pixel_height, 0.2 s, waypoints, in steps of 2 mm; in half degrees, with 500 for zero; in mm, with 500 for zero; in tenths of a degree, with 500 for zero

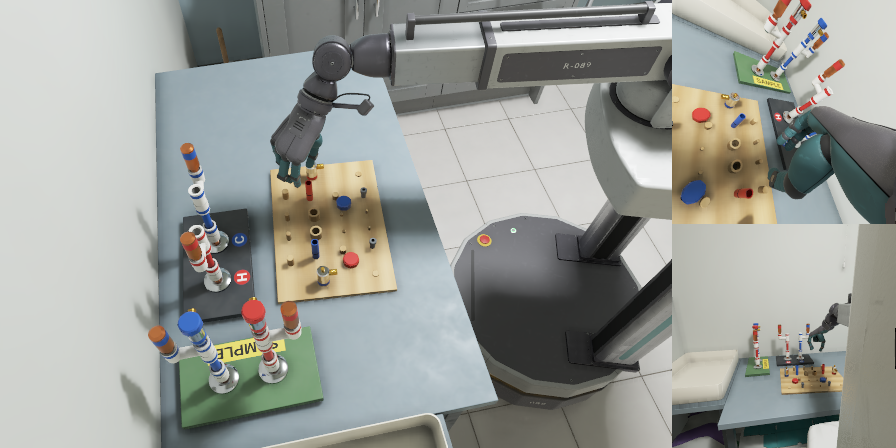R -80 822 664, -6 100 7, -58 3 -81, 35, tips 15 23 122, 24 73 123, 6 73 123, -8 31 78, -18 32 70. Base. Camera 1803, -1 84 55, 100 2 0

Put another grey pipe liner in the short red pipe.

R325172477498498497501t500499500i500500500m499501500r500499499l500500501
